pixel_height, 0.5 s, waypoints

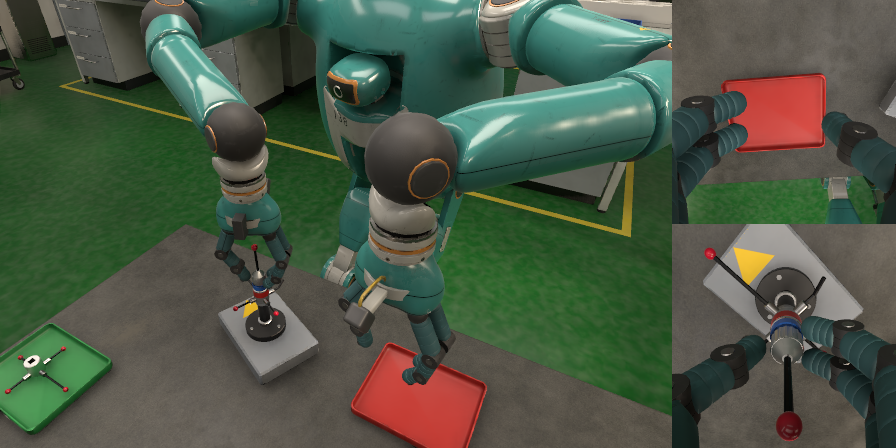R -125 460 501, 0 100 0, 99 0 -12, 22, tips 0 -20 146, 12 19 147, -12 19 147. L 58 397 308, 0 100 -1, -80 0 60, 47, tips 0 33 146, 12 -31 147, -12 -31 147. Base. Camera 613, 0 59 81, 100 1 0

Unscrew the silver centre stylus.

R257272154500569499501t500500500i500500500m500499500 L389349217501500500501t500500500i500499500m500499500 B500500500
